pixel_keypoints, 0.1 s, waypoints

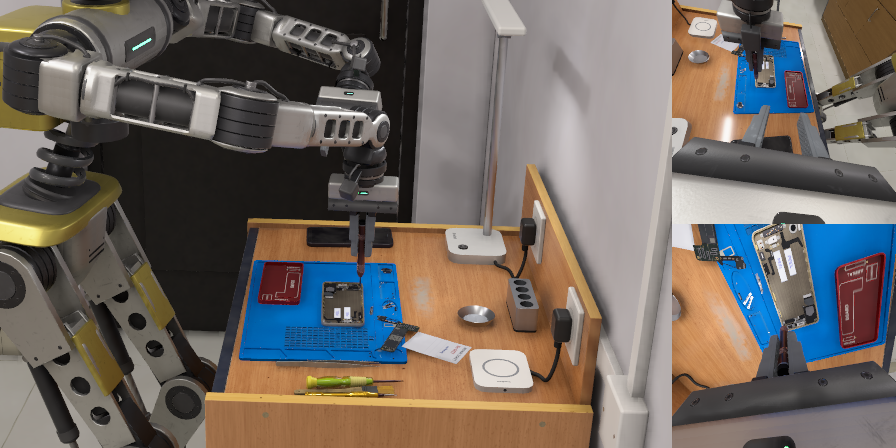R 42 40 1848, -2 92 39, -100 -5 6, 11. L 4 -133 1990, -20 85 -49, -97 -11 21, 40. Base. Camera 825, 3 -92 -38

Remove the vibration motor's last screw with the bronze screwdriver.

R527435500530537500518535500 L516307499485385500518390500
